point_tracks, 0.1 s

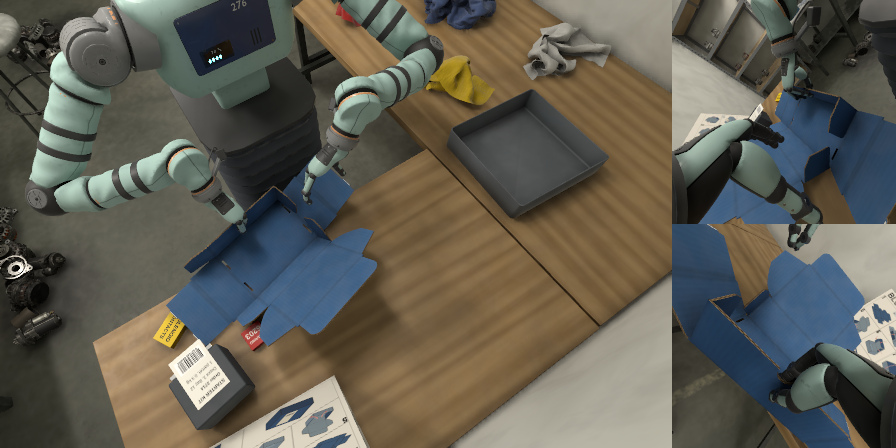R -228 -2 897, -1 39 92, 72 64 -27, 0, tips 13 34 104, 18 43 106, 3 45 104. L -24 -85 821, 10 51 85, 77 -59 26, 81, tips 13 10 103, 17 -88 105, 4 -90 105. Base. Camera 1710, -6 -45 -89
0: (226.5, 199.8, 0.786)
1: (236.8, 219.6, 0.899)
2: (242.3, 225.0, 0.894)
3: (0.013, 0.034, 0.104)
4: (0.018, 0.043, 0.106)
5: (0.003, 0.045, 0.104)
10: (316.0, 146.5, 0.719)
11: (341.6, 171.6, 0.834)
12: (305.9, 197.3, 0.808)
13: (0.013, 0.010, 0.103)
14: (0.017, -0.088, 0.105)
15: (0.004, -0.090, 0.105)
base: (0.000, 0.000, 0.000)

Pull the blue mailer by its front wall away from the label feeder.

0: (234.9, 192.9, 0.797)
1: (245.0, 213.4, 0.910)
2: (250.2, 218.9, 0.904)
3: (0.016, 0.057, 0.093)
4: (0.016, 0.026, 0.098)
5: (0.004, 0.039, 0.101)
10: (316.1, 146.5, 0.719)
11: (341.7, 171.6, 0.834)
12: (306.0, 197.3, 0.808)
13: (0.012, 0.010, 0.104)
14: (0.017, -0.090, 0.104)
15: (0.004, -0.090, 0.106)
